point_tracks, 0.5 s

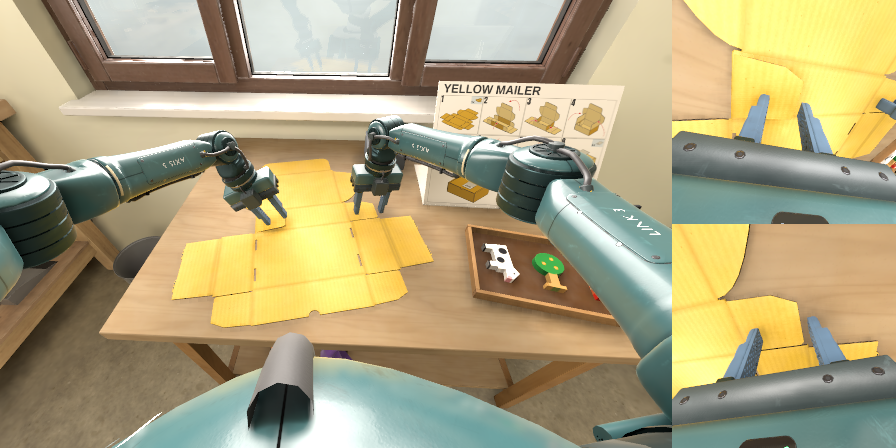R 86 -41 710, -9 70 70, 98 -6 18, 55. L -151 -19 672, 37 60 71, 91 -37 -16, 35. Base. Head -8 46. Camera 1257, 0 -70 -72
0: (377.1, 168.1, 0.625)
1: (354.0, 207.9, 0.703)
2: (381.7, 206.5, 0.716)
10: (244.1, 180.5, 0.587)
11: (283.7, 210.9, 0.668)
12: (263.9, 219.4, 0.677)
base: (0.000, 0.000, 0.000)
head: (-0.140, 0.805)

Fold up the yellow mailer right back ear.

0: (373.1, 167.3, 0.623)
1: (349.5, 207.2, 0.699)
2: (377.4, 206.3, 0.714)
10: (244.4, 183.5, 0.594)
11: (283.9, 213.0, 0.674)
12: (264.1, 221.6, 0.684)
